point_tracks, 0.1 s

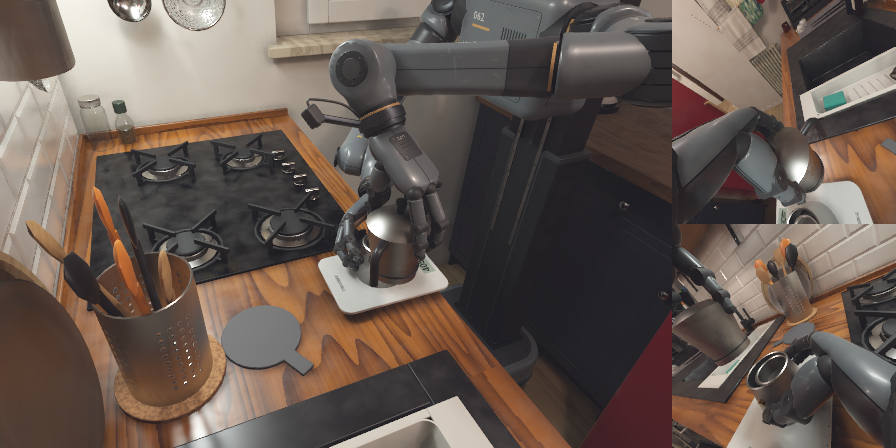R 74 53 772, 37 82 -44, -91 22 -35, 71, tips 17 3 124, 27 88 125, 6 91 124, -14 43 56. L 86 6 614, -2 81 59, -66 -45 60, 81, tips 16 1 124, 28 -99 125, 6 -94 125, -13 -42 60. Camera 536, 2 -81 -58
0: (350.8, 198.9, 0.824)
1: (398.7, 246.5, 0.788)
2: (354.1, 259.0, 0.756)
3: (0.017, 0.003, 0.124)
4: (0.027, 0.088, 0.125)
5: (0.006, 0.091, 0.124)
6: (-0.014, 0.043, 0.056)
10: (406.2, 150.6, 0.544)
11: (370.7, 212.1, 0.644)
12: (424.0, 244.7, 0.584)
13: (0.016, 0.001, 0.124)
14: (0.028, -0.099, 0.125)
15: (0.006, -0.094, 0.125)
16: (-0.013, -0.042, 0.060)

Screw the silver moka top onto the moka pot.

0: (350.8, 199.0, 0.824)
1: (395.2, 247.6, 0.785)
2: (357.8, 258.1, 0.759)
3: (0.019, 0.037, 0.120)
4: (0.026, 0.072, 0.124)
5: (0.006, 0.074, 0.122)
10: (397.5, 132.1, 0.586)
11: (368.4, 195.0, 0.681)
12: (412.8, 217.7, 0.633)
13: (0.017, -0.020, 0.125)
14: (0.028, -0.087, 0.127)
15: (0.006, -0.081, 0.124)
